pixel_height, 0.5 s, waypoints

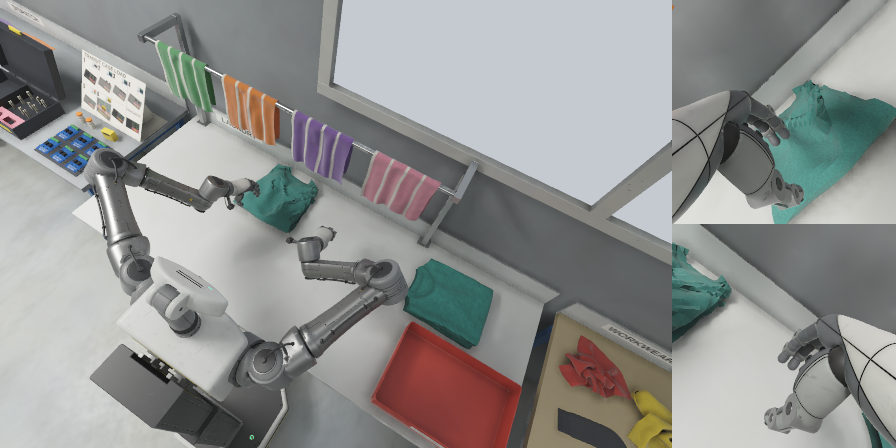R 77 1305 727, 7 99 13, 50 -15 85, 60, tips 12 13 134, 25 89 135, 7 89 135, -11 89 132. L -239 1305 927, 9 99 13, -69 15 -71, 60, tips 12 -13 134, 25 -89 135, 7 -89 135, -11 -89 131. Base. Camera 1461, 9 84 53, 99 -11 0

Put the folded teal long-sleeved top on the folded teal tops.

R287222115500523502502t500498500i500501500m500501500r500502500 L239192114499504503503t500501500i500499500m500497500r500498500 B500500500
